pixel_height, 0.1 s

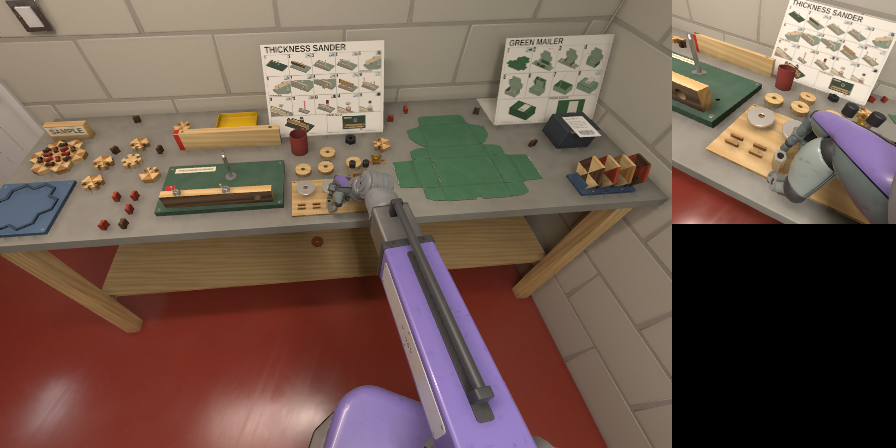R -15 694 607, -41 91 -3, -9 -1 100, 14, tips 15 24 122, 15 71 123, 6 36 86, -9 32 78, -18 32 70. Base. Camera 729, 0 80 60, 100 0 0

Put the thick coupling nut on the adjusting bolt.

R329201037504500451499t500500500i499500500m500500501r500500500l501500501 B500500500
